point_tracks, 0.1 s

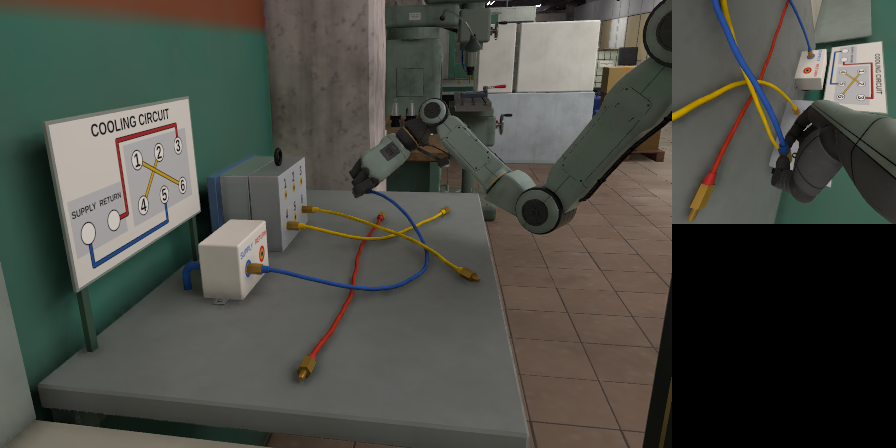R 63 -82 1381, -48 52 71, -64 35 -69, 5, tips 22 38 128, 24 70 131, 8 54 76, -13 52 67. Base. Camera 1277, -3 -95 -30
0: (385.2, 162.7, 1.296)
1: (362.5, 189.4, 1.390)
2: (356.6, 192.4, 1.373)
3: (0.022, 0.038, 0.128)
4: (0.024, 0.070, 0.131)
5: (0.008, 0.054, 0.076)
6: (-0.013, 0.052, 0.067)
base: (0.000, 0.000, 0.000)

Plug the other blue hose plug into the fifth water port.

0: (377.9, 163.2, 1.284)
1: (351.2, 191.9, 1.367)
2: (347.4, 194.5, 1.351)
3: (0.025, 0.058, 0.118)
4: (0.028, 0.051, 0.119)
